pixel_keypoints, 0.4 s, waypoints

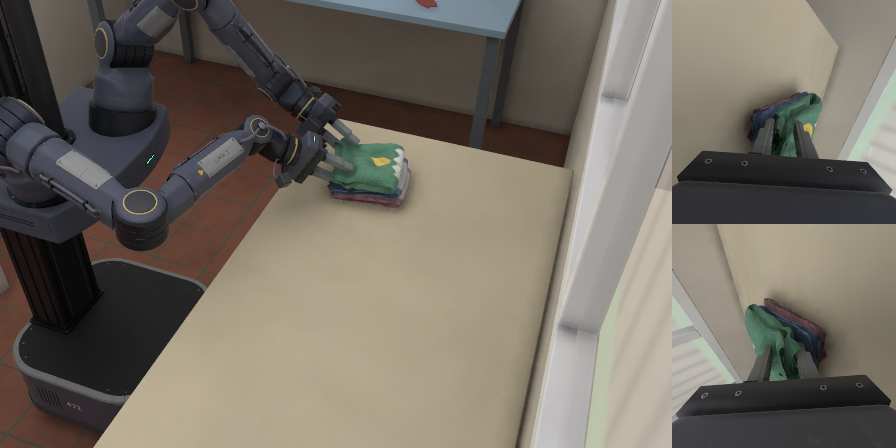R 15 -112 1567, 85 32 42, -53 56 64, 32. L 32 -182 1649, 77 64 9, 53 -55 -64, 28. Base. Camera 996, 2 -76 -65

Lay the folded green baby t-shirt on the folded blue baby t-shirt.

R457392499511408498496433500 L471330499517368497504390500
